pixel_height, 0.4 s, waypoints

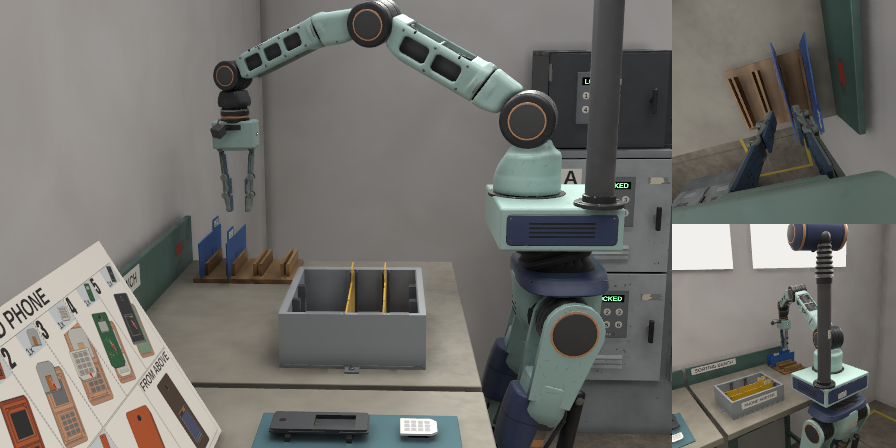R -222 352 1926, 1 100 -1, -100 1 9, 30. Base. Camera 514, 0 21 98, 100 1 0

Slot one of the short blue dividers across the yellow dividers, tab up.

R237204154501500501500 B500500500
